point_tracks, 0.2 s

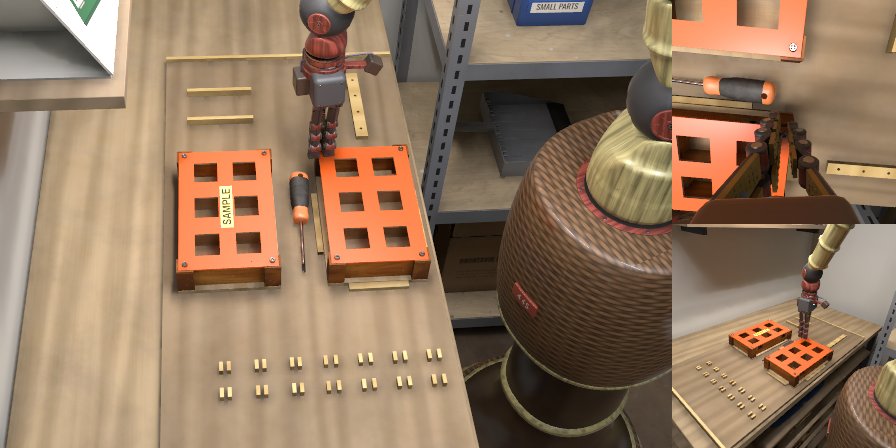R -27 -135 1602, -5 66 75, -24 -74 63, 8. Base. Camera 1208, 5 -65 -75
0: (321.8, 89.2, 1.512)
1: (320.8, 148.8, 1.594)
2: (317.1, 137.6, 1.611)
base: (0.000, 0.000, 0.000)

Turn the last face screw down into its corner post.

0: (322.1, 88.0, 1.514)
1: (317.5, 145.9, 1.598)
2: (320.9, 138.2, 1.611)
